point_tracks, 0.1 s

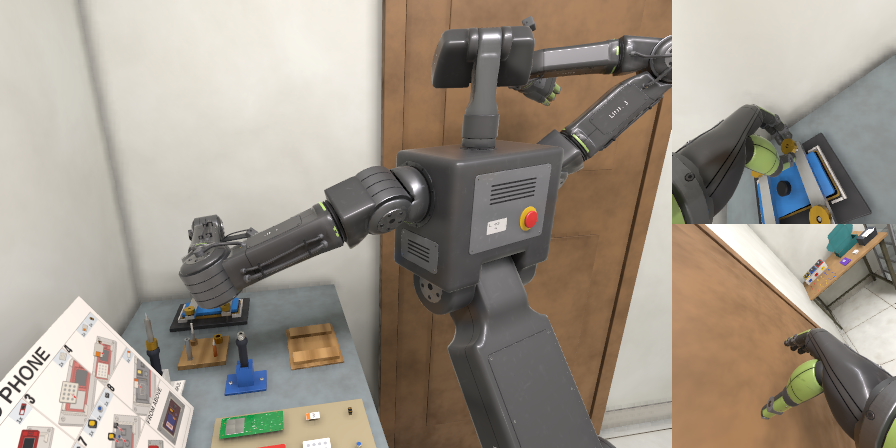R 515 -376 1064, 10 -18 98, 98 21 -6, 96, tips 15 -12 123, 21 106 124, 4 106 125, -13 107 122, -28 104 102. L -305 165 1119, 2 95 32, 14 31 -94, 19, tips 15 -30 124, 24 -64 126, 6 -63 125, -10 -43 56, -22 -42 51. Base. Camera 578, -2 -95 -32
0: (546.1, 74.4, 0.947)
1: (505.4, 78.9, 1.068)
2: (548.9, 87.0, 1.061)
3: (0.015, -0.012, 0.123)
4: (0.021, 0.106, 0.124)
5: (0.004, 0.106, 0.125)
6: (-0.013, 0.107, 0.122)
7: (-0.028, 0.104, 0.102)
10: (222.3, 241.7, 1.081)
11: (226.1, 284.5, 1.100)
12: (227.6, 278.3, 1.137)
13: (0.015, -0.030, 0.124)
14: (0.024, -0.064, 0.126)
15: (0.006, -0.063, 0.125)
16: (-0.010, -0.043, 0.056)
17: (-0.022, -0.042, 0.051)
base: (0.000, 0.000, 0.000)

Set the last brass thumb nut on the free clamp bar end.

0: (546.2, 74.3, 0.947)
1: (505.5, 78.9, 1.068)
2: (549.0, 87.0, 1.061)
10: (222.4, 242.1, 1.081)
11: (226.5, 283.7, 1.108)
12: (227.5, 279.9, 1.130)
13: (0.016, -0.039, 0.122)
14: (0.022, -0.057, 0.124)
15: (0.006, -0.060, 0.124)
17: (-0.021, -0.041, 0.052)
